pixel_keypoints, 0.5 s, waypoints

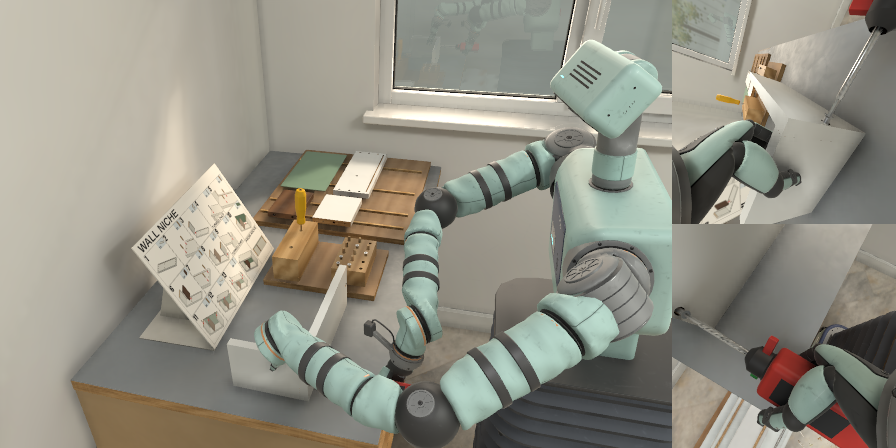R 74 355 1079, -51 85 -15, 23 31 92, 19, tips 13 7 104, 18 43 100, 4 35 90. L -119 279 1127, -36 73 58, -27 51 -82, 11, tips 11 -24 104, 20 -48 105, 5 -48 106. Base. Camera 912, -2 -85 -52

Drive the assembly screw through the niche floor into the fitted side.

R563688503532769507534770494t502505501i498484490m499488486 L461649500441710504444700496t507460476i495520490m498521486 B500500500
